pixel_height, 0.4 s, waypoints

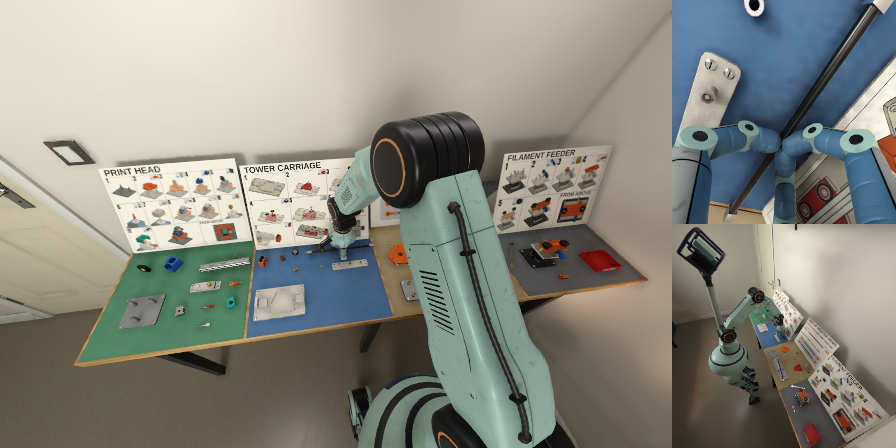R 18 689 459, -2 99 12, -13 -12 98, 1, tips 0 -12 131, 5 4 132, -5 4 132. Base. Head -8 50. Camera 696, 0 77 64, 100 0 0

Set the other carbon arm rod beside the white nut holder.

R340248002501500500517t500519484i476485471m524485472 B500500500 E501500
